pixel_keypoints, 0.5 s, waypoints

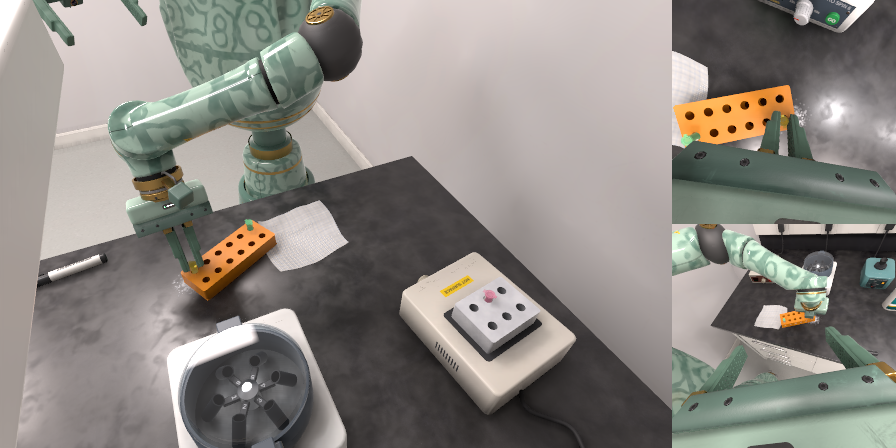R -361 -311 633, 62 78 5, -63 53 -57, 110. L -234 60 654, 18 88 43, -88 34 -34, 12. Camera 540, -2 -72 -69

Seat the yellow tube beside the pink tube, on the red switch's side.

R220124500 L326443485346551488362541486
